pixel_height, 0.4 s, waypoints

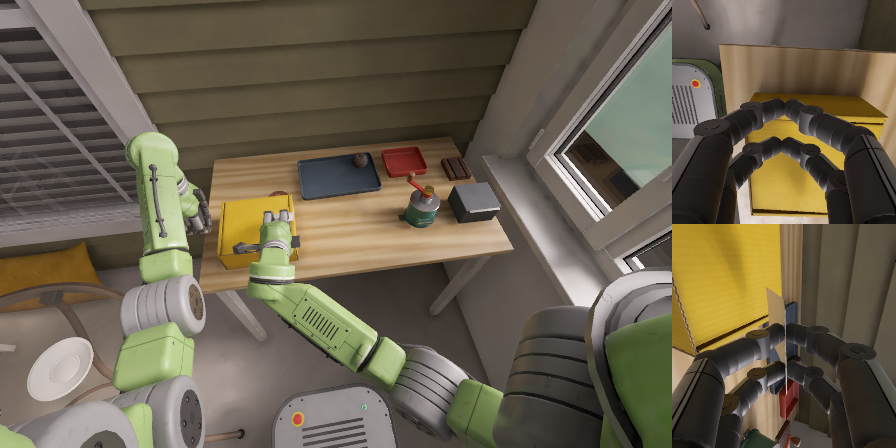R -144 613 429, -12 50 86, -7 -87 49, 0, tips 18 -5 146, 18 7 146, -18 7 147, -18 -5 146. L -359 644 436, 0 100 0, -17 0 99, 0, tips 18 6 146, 18 -6 146, -18 -8 146, -18 5 146. Base. Camera 812, 0 82 57, 100 0 0

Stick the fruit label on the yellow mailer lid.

R267228197500496500500t500505498i500491496m500489495r500510495 L199225167t500498499i500503498m500504499r500497498 B500500500
